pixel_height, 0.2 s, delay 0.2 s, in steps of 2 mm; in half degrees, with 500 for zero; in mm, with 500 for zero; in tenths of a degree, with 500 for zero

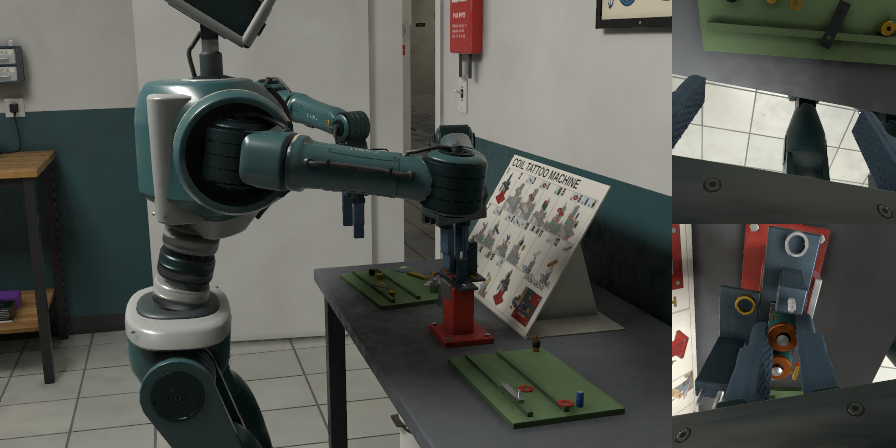R 200 392 1439, 1 100 -1, -83 1 -56, 19. L 26 389 1727, -1 100 0, 17 0 -99, 110. Base. Camera 1379, -1 22 98, 100 3 0

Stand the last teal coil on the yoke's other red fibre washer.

R454261492500500501510 L352225495
